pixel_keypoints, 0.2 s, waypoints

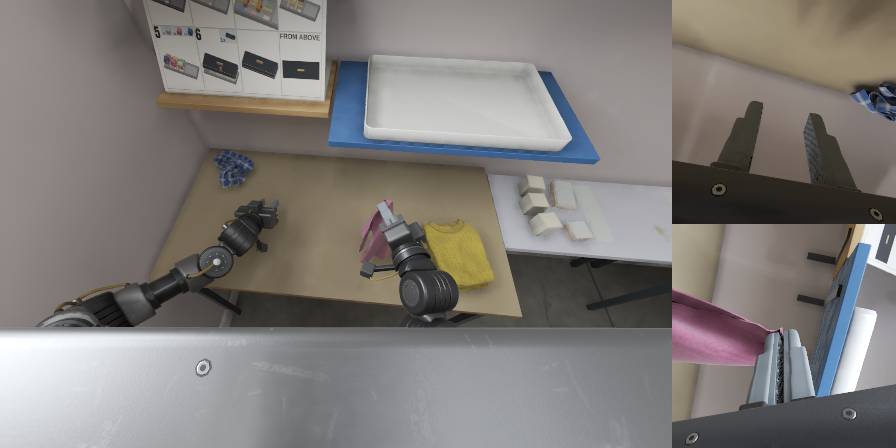R 108 -33 575, -24 -72 66, -43 -53 -73, 3. L -214 -67 823, 15 -49 86, -99 -7 13, 36. Base. Head 0 60. Camera 1564, 0 -50 -87

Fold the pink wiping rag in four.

R572532461550474471547462462 L417494499 B500500500
